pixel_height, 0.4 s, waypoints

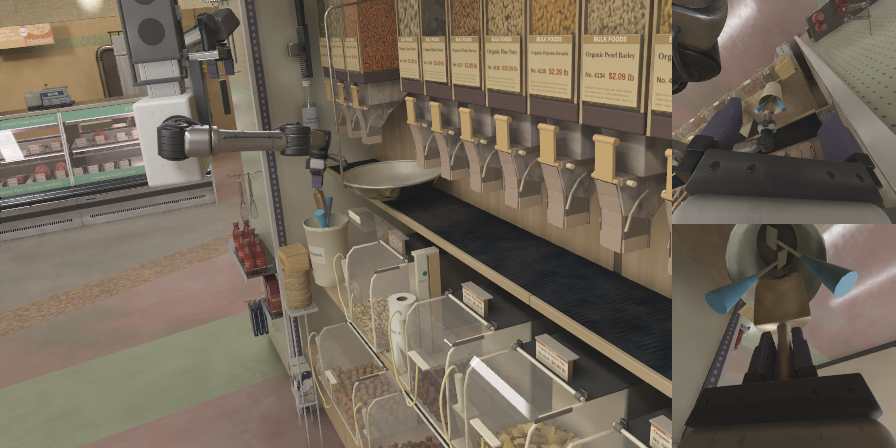R -133 594 2272, -18 98 1, -11 -1 -99, 21. L -463 163 2455, -1 100 0, 42 0 91, 94. Base. Camera 995, -3 32 95, 99 10 0

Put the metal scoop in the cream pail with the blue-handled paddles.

R319206307500500500479 L221073831 B500500500
